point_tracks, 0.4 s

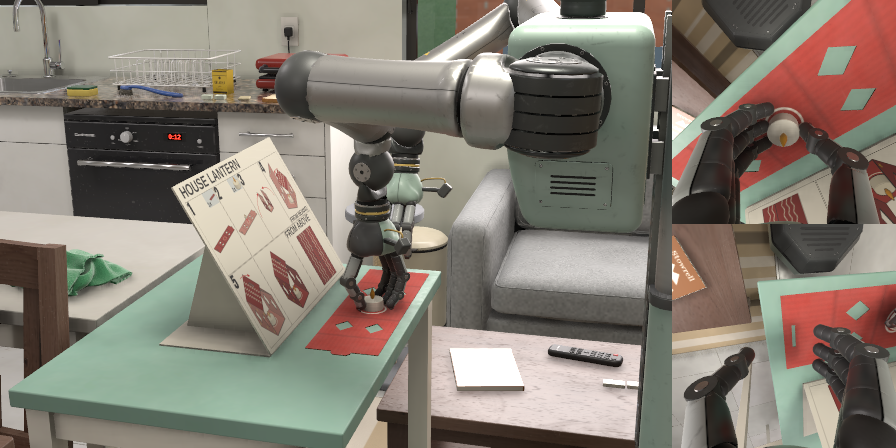R 127 45 1839, -4 100 7, -29 6 -96, 68, tips 0 -44 145, 23 42 147, 0 42 147, -23 42 147. L 66 130 1642, 3 96 27, -87 16 -47, 32, tips 0 26 145, 23 -20 146, 0 -25 147, -23 -20 146. Base. Camera 597, -2 -96 -27
0: (402.6, 185.0, 1.831)
1: (404.8, 244.4, 1.881)
2: (394.9, 248.1, 1.797)
3: (0.000, -0.044, 0.145)
4: (0.023, 0.042, 0.147)
5: (0.000, 0.042, 0.147)
6: (-0.023, 0.042, 0.147)
10: (371.5, 231.6, 1.610)
11: (359.8, 300.4, 1.630)
12: (385.2, 294.5, 1.654)
13: (0.000, 0.026, 0.145)
14: (0.023, -0.020, 0.146)
15: (0.000, -0.025, 0.147)
16: (-0.023, -0.020, 0.146)
base: (0.000, 0.000, 0.000)

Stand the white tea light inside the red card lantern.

0: (402.6, 185.0, 1.831)
1: (404.8, 244.5, 1.881)
2: (394.9, 248.1, 1.797)
10: (371.4, 231.3, 1.610)
11: (360.5, 300.1, 1.630)
12: (384.5, 294.3, 1.655)
13: (0.000, 0.027, 0.145)
15: (0.000, -0.024, 0.147)
